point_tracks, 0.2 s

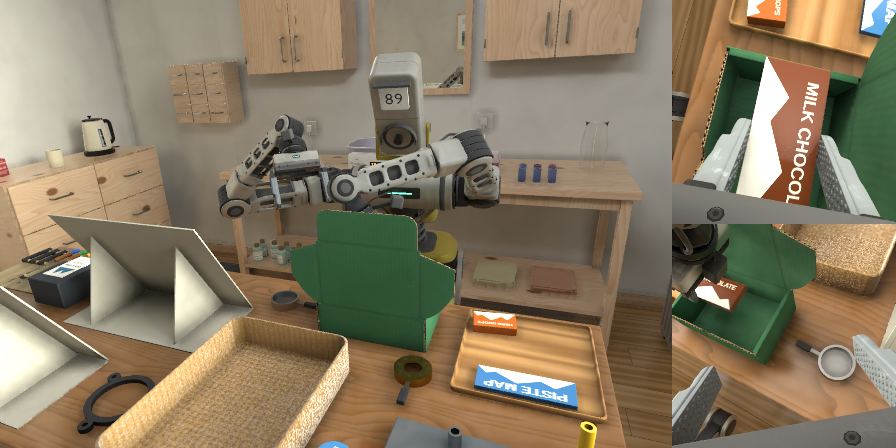R -78 -61 1077, 21 89 -40, -97 14 -20, 110. L 119 105 942, 50 86 12, -39 35 -85, 54. Base. Camera 559, -6 -94 -35
0: (293.8, 156.4, 1.125)
1: (328.7, 194.4, 1.090)
2: (275.5, 201.3, 1.064)
10: (363.2, 224.1, 0.928)
11: (386.2, 281.0, 0.910)
12: (396.2, 265.4, 0.973)
base: (0.000, 0.000, 0.000)

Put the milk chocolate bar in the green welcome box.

0: (293.8, 156.5, 1.126)
1: (328.7, 194.5, 1.090)
2: (275.6, 201.4, 1.064)
10: (355.4, 223.4, 0.935)
11: (378.4, 279.0, 0.920)
12: (387.9, 265.3, 0.977)
